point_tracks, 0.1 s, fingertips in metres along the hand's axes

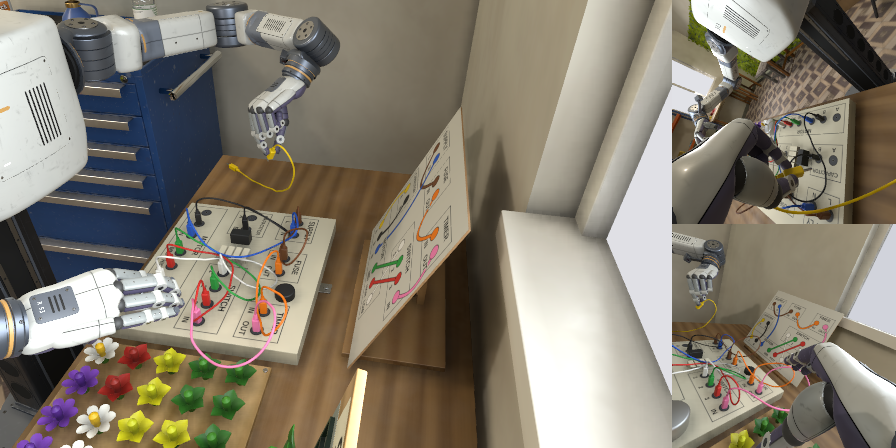R -260 109 640, 21 36 91, 84 -54 2, 96, tips 15 -12 123, 21 106 124, 4 106 125, -13 107 122, -28 104 102. L -128 -151 1007, 3 95 32, 86 -19 48, 0, tips 17 -36 124, 16 -57 125, 7 -45 63, -10 -43 56, -22 -42 51. Base. Camera 661, 2 -80 -60
0: (61.0, 286.5, 0.530)
1: (88.9, 335.2, 0.638)
2: (167.0, 284.7, 0.641)
3 thumb: (0.015, -0.012, 0.123)
4 index: (0.021, 0.106, 0.124)
5 middle: (0.004, 0.106, 0.125)
6 ring: (-0.013, 0.107, 0.122)
7 little: (-0.028, 0.104, 0.102)
10: (265.5, 84.3, 0.969)
11: (274.7, 146.3, 1.012)
12: (265.5, 147.5, 1.003)
13 thumb: (0.017, -0.036, 0.124)
14 index: (0.016, -0.057, 0.125)
15 middle: (0.007, -0.045, 0.063)
16 ring: (-0.010, -0.043, 0.056)
17 little: (-0.022, -0.042, 0.051)
base: (0.000, 0.000, 0.000)

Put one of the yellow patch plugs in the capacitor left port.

0: (61.1, 286.5, 0.530)
1: (89.0, 335.2, 0.638)
2: (167.1, 284.7, 0.640)
10: (254.3, 82.9, 0.987)
11: (262.2, 145.1, 0.996)
12: (251.9, 145.2, 0.991)
13 thumb: (0.020, -0.065, 0.111)
14 index: (0.022, -0.029, 0.111)
16 ring: (-0.010, -0.044, 0.056)
17 little: (-0.021, -0.042, 0.051)
